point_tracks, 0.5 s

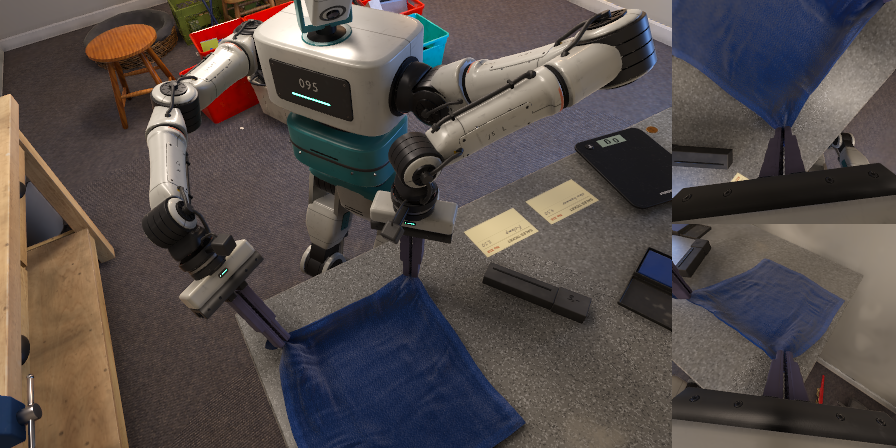R -96 190 756, 59 74 31, -58 66 -48, 4. L 137 80 818, 11 65 75, -94 -18 29, 4. Camera 741, -11 -65 -75
0: (230.2, 286.1, 0.719)
1: (282.2, 330.7, 0.761)
2: (273.2, 341.7, 0.750)
10: (412.0, 224.0, 0.727)
11: (404.1, 265.6, 0.821)
12: (417.0, 268.3, 0.814)

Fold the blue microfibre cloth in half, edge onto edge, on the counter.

0: (207.3, 228.8, 0.681)
1: (261.1, 279.4, 0.729)
2: (252.5, 289.0, 0.718)
10: (398.0, 165.3, 0.694)
11: (392.3, 215.7, 0.787)
12: (403.6, 217.6, 0.781)
